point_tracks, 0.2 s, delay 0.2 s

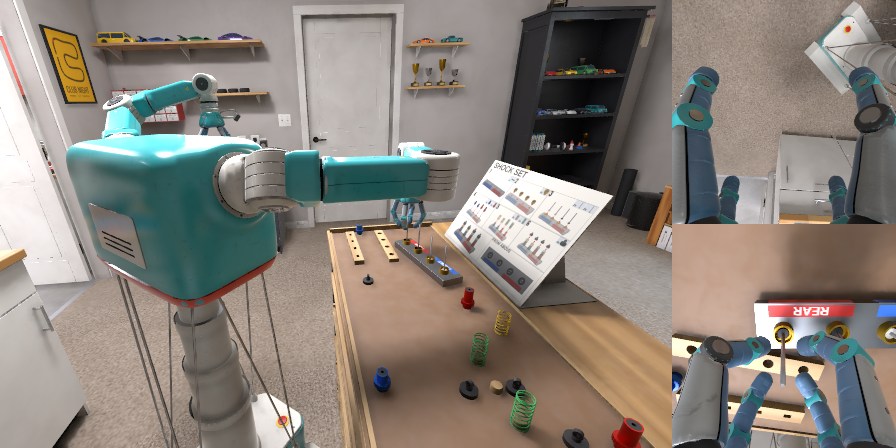R 224 -2 964, 4 93 37, -45 35 -82, 35, tips 0 -24 123, 24 0 123, 0 24 123, -24 0 123. L -438 -276 1127, 3 93 36, 83 18 -52, 126, tips 0 73 123, 73 0 123, 0 -73 123, -73 0 123. Base. Camera 1327, -4 -93 -37
0: (408.6, 185.0, 0.919)
1: (408.9, 219.4, 0.986)
2: (404.3, 225.4, 0.941)
3: (0.000, -0.024, 0.123)
4: (0.024, 0.000, 0.123)
5: (0.000, 0.024, 0.123)
6: (-0.024, 0.000, 0.123)
10: (209.4, 112.7, 1.083)
11: (228.3, 148.5, 1.089)
12: (203.2, 146.6, 1.165)
13: (0.000, 0.073, 0.123)
14: (0.073, 0.000, 0.123)
15: (0.000, -0.073, 0.123)
16: (-0.073, 0.000, 0.123)
base: (0.000, 0.000, 0.000)

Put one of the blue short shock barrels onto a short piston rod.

0: (406.5, 165.6, 0.905)
1: (407.0, 201.7, 0.973)
2: (402.1, 207.1, 0.927)
5: (0.000, 0.025, 0.123)
6: (-0.025, 0.000, 0.123)
10: (209.4, 112.7, 1.083)
11: (228.2, 148.5, 1.089)
12: (203.1, 146.6, 1.165)
